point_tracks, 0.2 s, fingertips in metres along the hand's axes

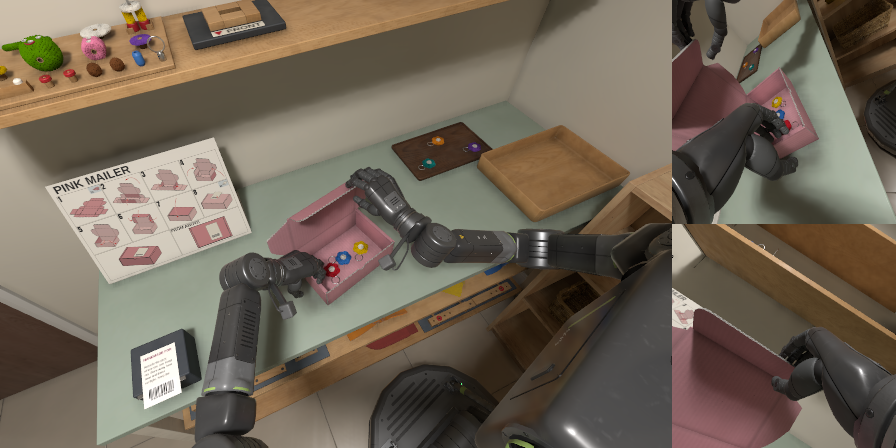R 44 -76 766, -54 -22 82, -36 -81 -46, 25, tips 15 27 124, 21 68 125, 3 67 125, -12 68 122, -27 69 109. L -67 152 794, 9 56 82, -74 59 -33, 41, tips 15 -19 124, 21 -74 125, 3 -78 127, -12 -75 121, -28 -76 110. Base. Camera 1640, -4 -59 -80
0: (387.7, 198.8, 0.668)
1: (357.0, 199.0, 0.776)
2: (350.5, 182.5, 0.755)
3 thumb: (0.015, 0.027, 0.124)
4 index: (0.021, 0.068, 0.125)
5 middle: (0.003, 0.067, 0.125)
6 ring: (-0.012, 0.068, 0.122)
7 little: (-0.027, 0.069, 0.109)
10: (299.1, 262.3, 0.696)
11: (298.2, 293.2, 0.784)
12: (317.3, 276.8, 0.804)
13 thumb: (0.015, -0.019, 0.124)
14 index: (0.021, -0.074, 0.125)
15 middle: (0.003, -0.078, 0.127)
16 ring: (-0.012, -0.075, 0.121)
17 little: (-0.028, -0.076, 0.110)
base: (0.000, 0.000, 0.000)

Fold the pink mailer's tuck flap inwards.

0: (397.2, 197.4, 0.638)
1: (364.8, 199.4, 0.748)
2: (357.9, 182.2, 0.729)
4 index: (0.021, 0.067, 0.125)
5 middle: (0.004, 0.067, 0.125)
10: (298.2, 257.9, 0.680)
11: (297.3, 290.0, 0.769)
12: (316.6, 273.6, 0.789)
15 middle: (0.004, -0.076, 0.125)
17 little: (-0.028, -0.077, 0.110)
